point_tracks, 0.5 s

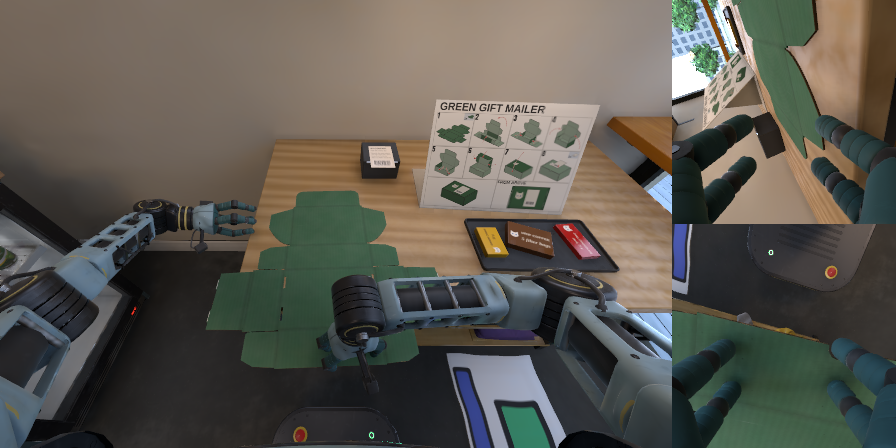R 30 254 519, 0 64 77, -96 23 -19, 69, tips 19 -43 131, 19 43 131, -19 43 131, -19 -43 131. L -232 -10 692, 93 3 38, -35 42 84, 44, tips 19 30 131, 19 -30 131, -19 -30 131, -19 30 131. Base. Head 0 50. Camera 1379, 0 -64 -77
0: (352.5, 329.5, 0.427)
1: (370.2, 341.8, 0.527)
2: (328.4, 355.9, 0.511)
3: (0.019, -0.043, 0.131)
4: (0.019, 0.043, 0.131)
5: (-0.019, 0.043, 0.131)
6: (-0.019, -0.043, 0.131)
10: (198.8, 217.7, 0.647)
11: (248.1, 224.1, 0.719)
12: (249.8, 213.8, 0.665)
13: (0.019, 0.030, 0.131)
14: (0.019, -0.030, 0.131)
15: (-0.019, -0.030, 0.131)
16: (-0.019, 0.030, 0.131)
base: (0.000, 0.000, 0.000)
head: (-0.001, 0.873)

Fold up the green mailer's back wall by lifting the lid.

0: (352.2, 333.0, 0.442)
1: (369.4, 344.4, 0.542)
2: (328.6, 358.1, 0.525)
6: (-0.019, -0.042, 0.131)
10: (205.7, 217.5, 0.647)
11: (254.2, 223.9, 0.719)
12: (256.5, 213.7, 0.665)
head: (0.000, 0.871)
